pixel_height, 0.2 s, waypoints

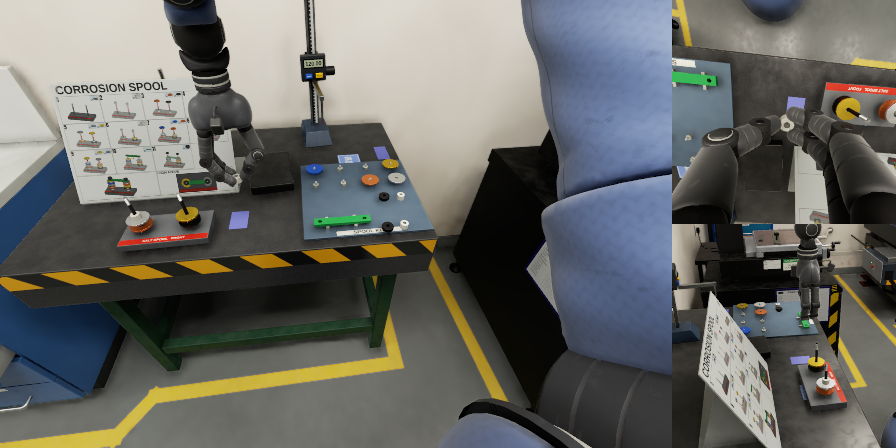R -214 372 549, 0 100 0, -99 0 -15, 6, tips 0 -15 176, 15 12 178, -15 15 178. Base. Camera 530, 0 69 72, 100 0 0

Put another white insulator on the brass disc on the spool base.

R187171168500500501494t500508497i500495498m500492497 B500500500
